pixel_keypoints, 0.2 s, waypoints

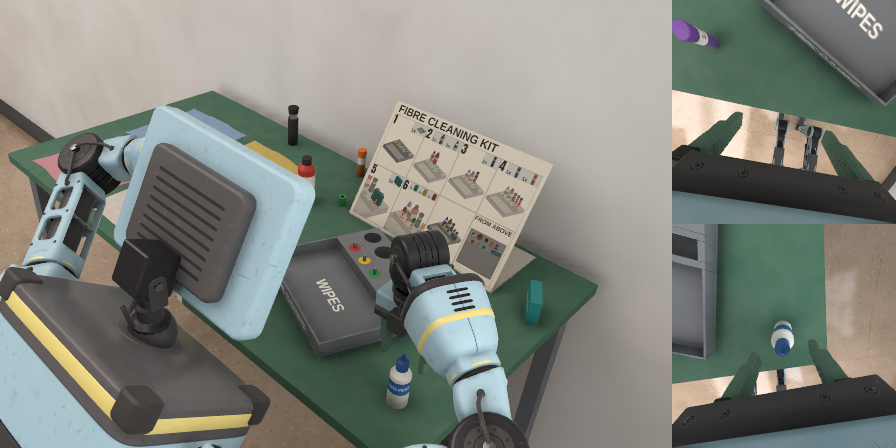R 115 218 1124, -5 83 56, 76 39 -51, 66. L -207 74 1273, -6 83 56, 72 42 -56, 110. Base. Camera 920, 6 -83 -56

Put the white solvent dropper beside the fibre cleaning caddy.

R573626512547688510586724513 L388478500
